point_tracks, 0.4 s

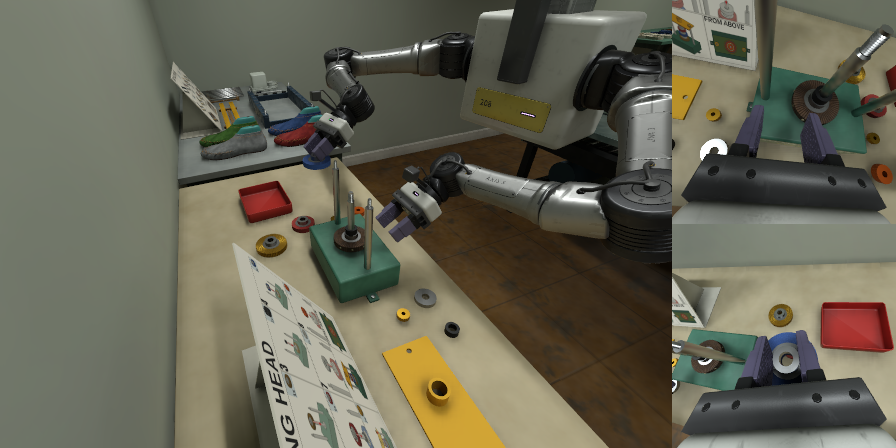R -57 -194 849, -66 75 -6, -59 -46 66, 31. L 120 6 711, -76 65 8, -39 -54 75, 48. Base. Camera 572, -4 -80 -60
0: (343.5, 117.1, 0.857)
1: (319.0, 153.1, 0.833)
2: (308.6, 147.1, 0.866)
10: (431.1, 190.0, 0.702)
11: (381.5, 217.6, 0.736)
12: (397.2, 234.2, 0.685)
base: (0.000, 0.000, 0.000)

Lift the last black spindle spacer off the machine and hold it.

0: (342.9, 151.5, 0.962)
1: (317.0, 181.6, 0.952)
2: (313.7, 179.0, 0.966)
10: (402.7, 184.4, 0.724)
11: (355.6, 210.4, 0.762)
12: (367.7, 226.2, 0.710)
